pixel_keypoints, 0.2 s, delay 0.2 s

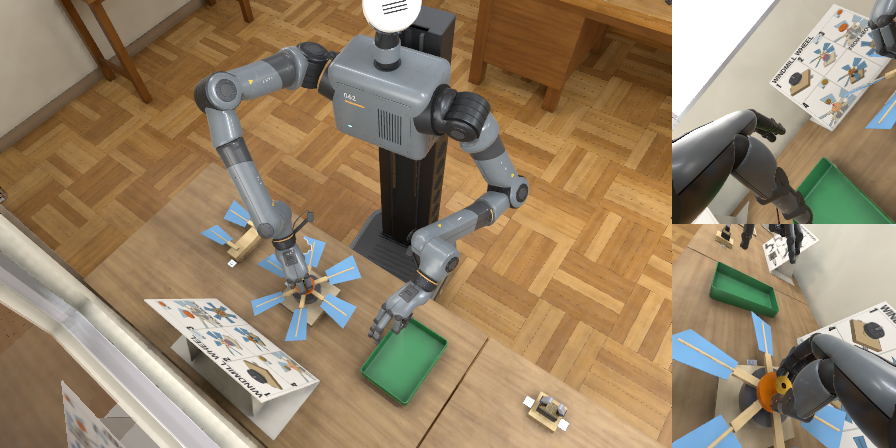R -92 162 1450, 11 54 83, 29 79 -55, 23, tips 17 28 123, 25 67 124, 6 67 125, -14 43 56. L 142 258 1278, -9 81 58, 78 -30 55, 96, tips 17 13 122, 29 -106 123, 6 -107 125, -13 -41 67. Base. Camera 1397, -10 -54 -83

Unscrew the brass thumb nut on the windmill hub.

R460553500466571502468595498t500495500i500505500m500504500r500500501 L563599500t500500500m500500500r500501500 B500500500
